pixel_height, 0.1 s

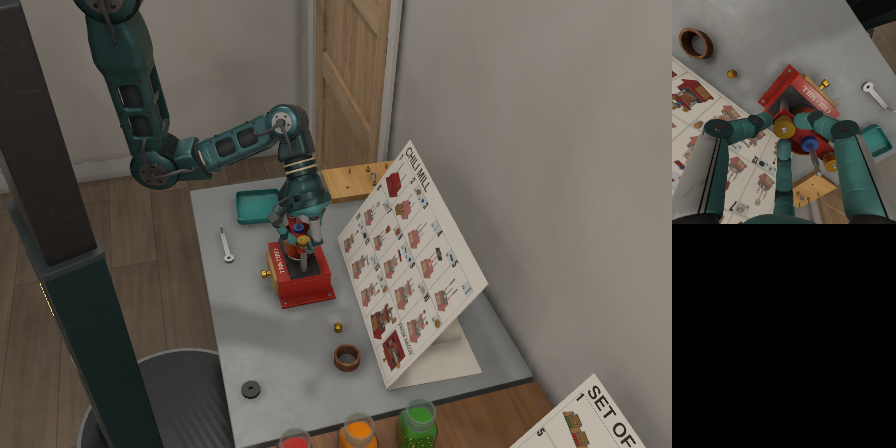R -39 864 911, -1 100 0, -46 -1 89, 31, tips 0 -24 152, 20 11 152, -21 12 152. Base. Camera 1025, 2 67 74, 100 -3 0

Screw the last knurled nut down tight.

R303238161500457500501t500499501i502501501m500500501 B500500500
